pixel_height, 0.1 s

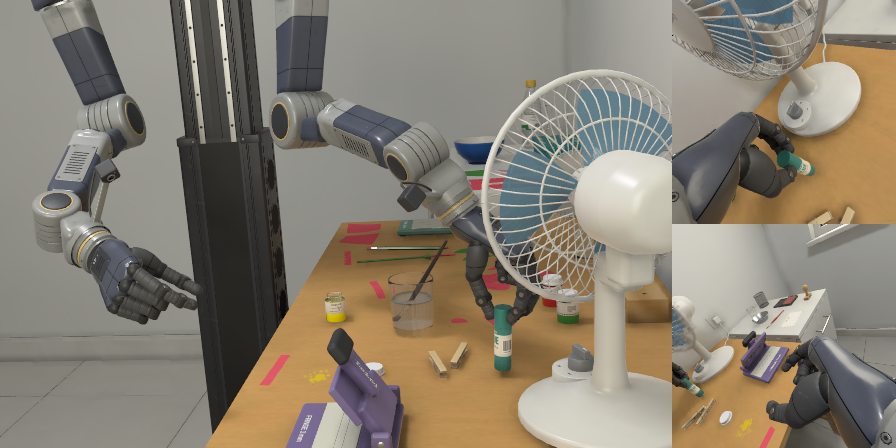R -213 317 1036, 87 50 4, 5 0 -100, 29, tips 15 17 124, 15 77 125, 6 43 74, -10 40 66, -22 39 59. L 191 373 1047, 0 100 0, -90 0 43, 14, tips 15 -32 123, 25 -61 125, 8 -62 125, -10 -40 63, -21 -39 57. Camera 462, -2 22 97, 100 8 0

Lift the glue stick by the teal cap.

R189294145500500500499t500500500i500499500m500501500r500500500l500500500 L495286123500502500486t505462480i496520492m497522489r500500499l501499498
